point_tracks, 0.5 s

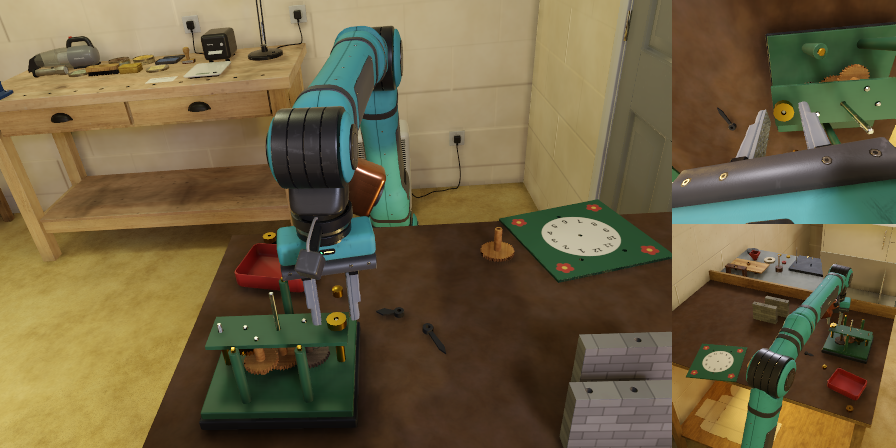R -1 110 673, 10 85 51, -99 13 -3, 37. Base. Camera 1453, -10 -85 -51
0: (323.3, 229.9, 0.612)
1: (356.2, 306.6, 0.674)
2: (311.6, 312.9, 0.672)
base: (0.000, 0.000, 0.000)

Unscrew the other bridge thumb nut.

0: (324.1, 239.9, 0.619)
1: (356.5, 315.0, 0.681)
2: (312.4, 321.1, 0.679)
